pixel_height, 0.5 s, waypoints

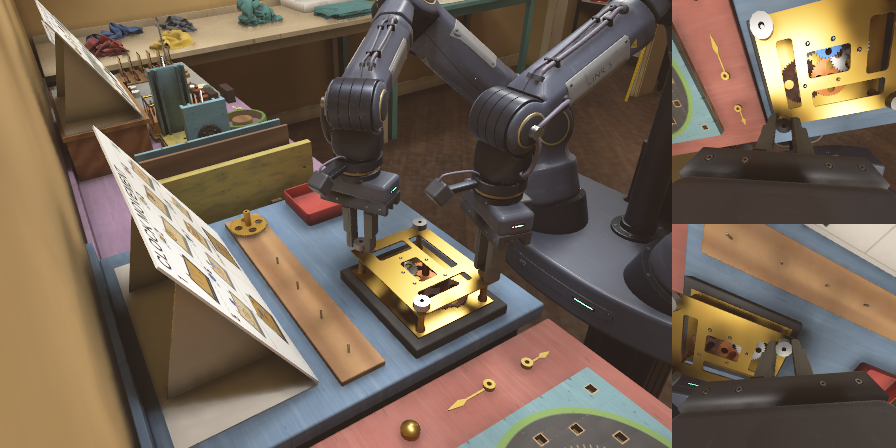R 15 468 660, 0 100 0, -85 0 53, 21. L 193 469 582, 0 100 0, -23 0 97, 21. Base. Camera 553, -3 55 83, 100 5 0

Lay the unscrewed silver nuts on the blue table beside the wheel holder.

R360232100500518500479 L486266085500500500479 B500500500
